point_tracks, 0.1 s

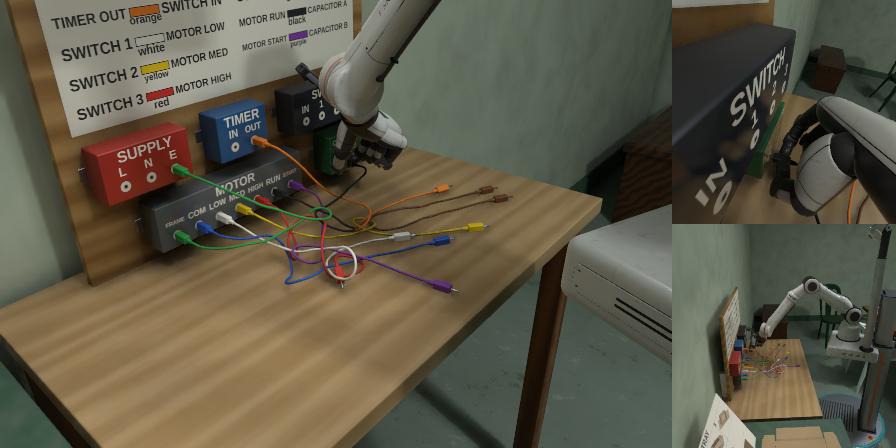R 29 -114 1155, -28 65 70, 69 -37 62, 0, tips 25 52 154, 28 79 156, 9 64 89, -15 61 79, -32 60 72. Base. Camera 497, -4 -88 -48
0: (368.1, 121.7, 1.070)
1: (345.7, 168.8, 1.148)
2: (352.3, 165.8, 1.161)
3: (0.025, 0.052, 0.154)
4: (0.028, 0.079, 0.156)
5: (0.009, 0.064, 0.089)
6: (-0.015, 0.061, 0.079)
7: (-0.032, 0.060, 0.072)
base: (0.000, 0.000, 0.000)

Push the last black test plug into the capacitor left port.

0: (364.8, 121.2, 1.071)
1: (342.6, 168.3, 1.149)
2: (349.2, 165.3, 1.161)
3: (0.028, 0.073, 0.142)
4: (0.029, 0.062, 0.147)
5: (0.009, 0.064, 0.088)
6: (-0.015, 0.061, 0.078)
7: (-0.031, 0.060, 0.072)
